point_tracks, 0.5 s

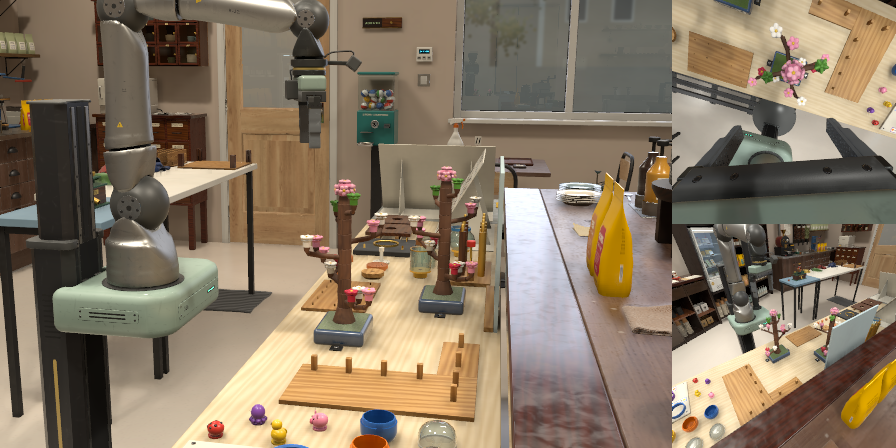R -51 -164 1489, 0 98 19, 19 19 -96, 110. Camera 526, 0 -98 -19
0: (308.2, 75.1, 1.466)
1: (303.6, 135.6, 1.552)
2: (314.2, 141.3, 1.427)

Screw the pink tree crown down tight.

done
